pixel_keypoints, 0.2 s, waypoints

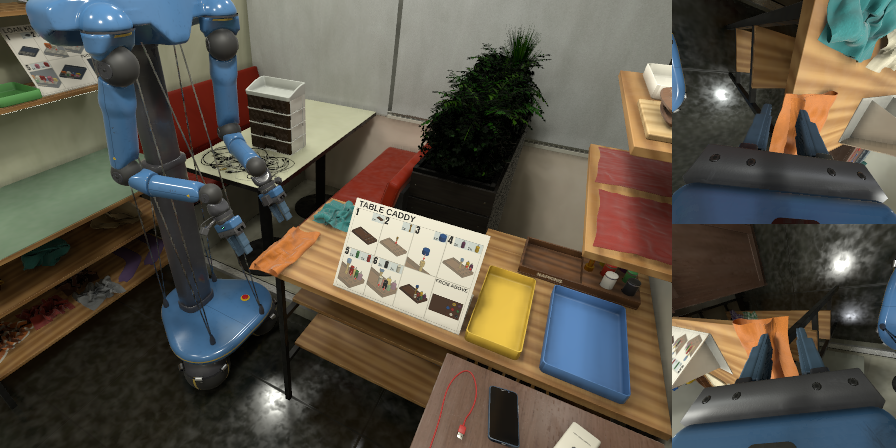R -322 93 1395, 44 86 28, -76 19 62, 36. L -205 -26 1574, 44 85 27, 76 -20 -63, 36. Base. Camera 915, 2 -83 -56

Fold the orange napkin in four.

R386499514411537505403544506 L430454513451488505443495506 B500500500
